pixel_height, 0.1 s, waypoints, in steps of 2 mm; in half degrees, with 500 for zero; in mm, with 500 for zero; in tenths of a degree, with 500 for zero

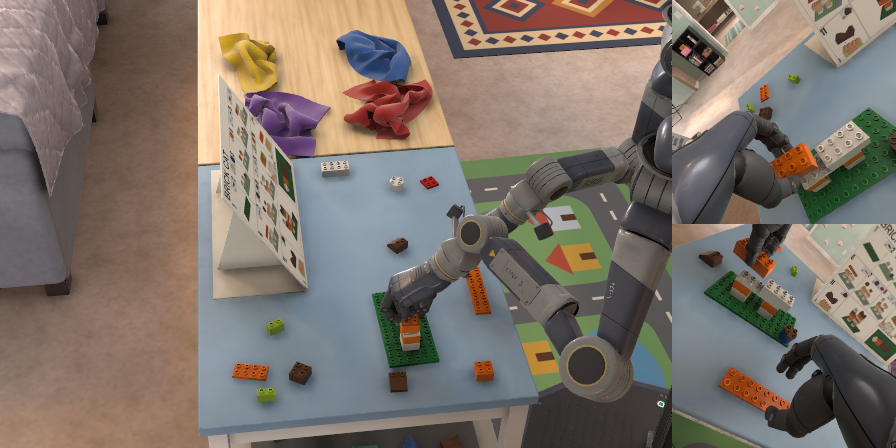R 271 1312 1339, 0 100 0, -100 0 -8, 43, tips 15 17 124, 23 76 126, 6 76 125, -10 40 66, -21 39 60. L 120 1278 1188, -1 100 2, 100 0 6, 25, tips 15 -26 124, 23 -66 126, 7 -66 125, -11 -42 56, -22 -41 51. Base. Camera 2138, -1 66 75, 100 1 0

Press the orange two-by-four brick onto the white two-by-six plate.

R479267413500500500501t500499500i500500500m500500500r500500500l500500500 L411317423498491499486t504463484i498520493m499518492r500500500l501501501 B500500500
